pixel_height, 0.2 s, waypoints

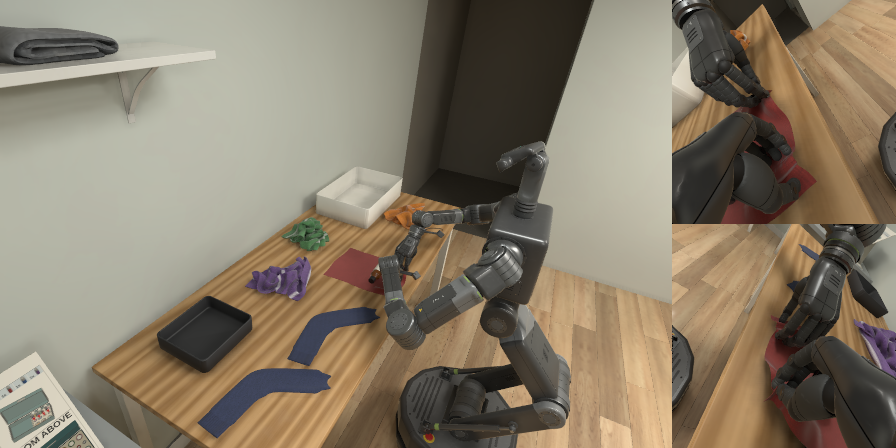R 358 1009 1385, -1 100 -2, -63 -2 -77, 0, tips 14 50 120, 23 55 125, 3 57 124, -12 51 122, -28 54 110. L 294 1037 1264, 1 100 3, -40 3 -92, 31, tips 15 -26 124, 21 -71 125, 4 -72 125, -12 -70 122, -28 -72 110. Base. Camera 1052, 2 50 86, 100 -5 0

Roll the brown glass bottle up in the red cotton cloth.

R405266042t506528482i496478489m501489495r500501500l500500500 L394289013500500500487t500502501i500501500m500502500r500499500l500499500 B500500500
